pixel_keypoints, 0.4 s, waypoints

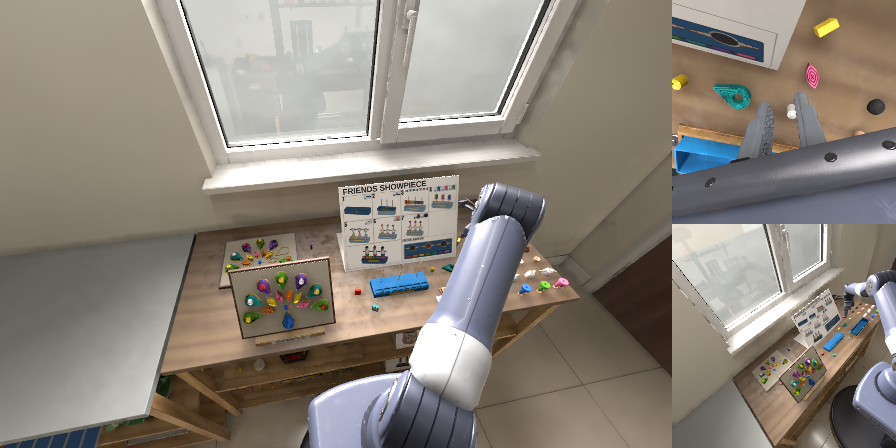R 462 82 922, 1 71 70, 75 -47 47, 24. Base. Camera 785, 0 -71 -71

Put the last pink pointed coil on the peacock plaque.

R646500536630540534637531534 B500501500
